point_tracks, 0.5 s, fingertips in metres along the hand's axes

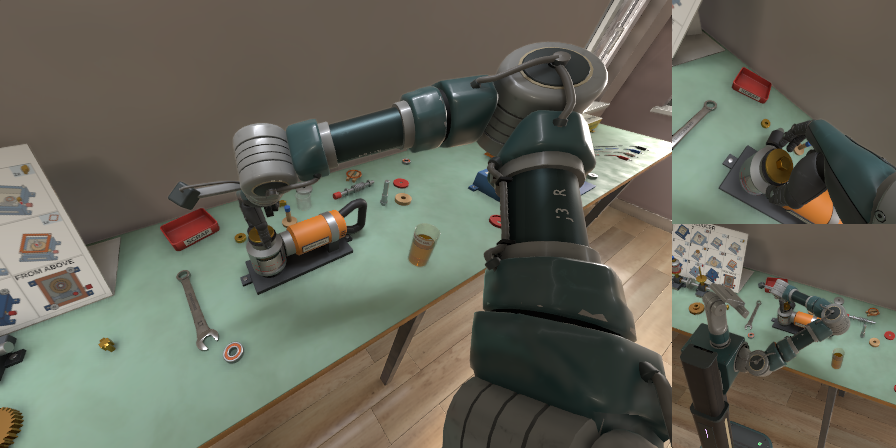R -154 14 496, 0 75 66, -51 -57 64, 59, tips 15 9 125, 24 83 125, 6 84 125, -9 40 62, -21 39 57. Base. Head -30 42. Camera 1337, 0 -74 -67
0: (244.9, 178.8, 0.416)
1: (265.7, 242.0, 0.471)
2: (253.6, 219.0, 0.522)
3 thumb: (0.015, 0.009, 0.125)
4 index: (0.024, 0.083, 0.125)
5 middle: (0.006, 0.084, 0.125)
6 ring: (-0.009, 0.040, 0.062)
7 little: (-0.021, 0.039, 0.057)
base: (0.000, 0.000, 0.000)
head: (-0.522, 0.733)

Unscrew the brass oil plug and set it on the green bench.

0: (244.9, 178.6, 0.418)
1: (245.5, 241.5, 0.473)
2: (272.4, 218.3, 0.523)
3 thumb: (0.015, 0.010, 0.124)
6 ring: (-0.010, 0.040, 0.066)
7 little: (-0.021, 0.039, 0.059)
head: (-0.521, 0.733)
